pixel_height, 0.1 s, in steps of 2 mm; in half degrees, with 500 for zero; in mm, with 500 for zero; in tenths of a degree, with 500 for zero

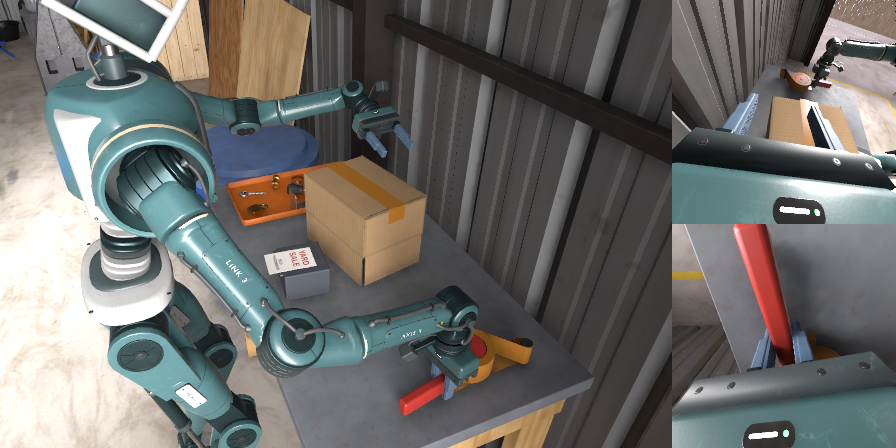R 199 812 627, 1 100 0, -54 0 84, 22. L 143 541 1126, 47 35 -81, -87 0 -50, 70. Base. Camera 1609, 0 56 83, 100 1 0

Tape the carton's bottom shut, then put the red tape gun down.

R441386398500500500528 L395147534 B500500500
